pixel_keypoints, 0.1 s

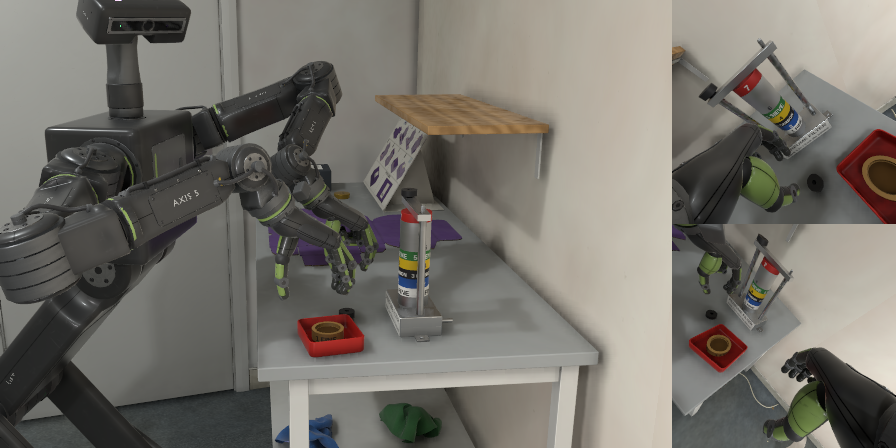R -37 96 1107, 1 96 27, 92 -11 37, 71, tips 15 4 124, 21 90 126, 4 90 125, -12 90 122, -27 90 109. L 26 76 1401, 4 96 27, -100 6 -7, 40, tips 15 -19 124, 24 -74 126, 7 -74 126, -10 -40 66, -21 -39 59. Base. Camera 558, 0 -96 -27

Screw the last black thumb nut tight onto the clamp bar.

R473479500447598501501586499t500500500i500500500m500500500r500500500l500502500 L507504507495594507523591508t500500501i500501500m500500500r500500500l499500500 B500500500
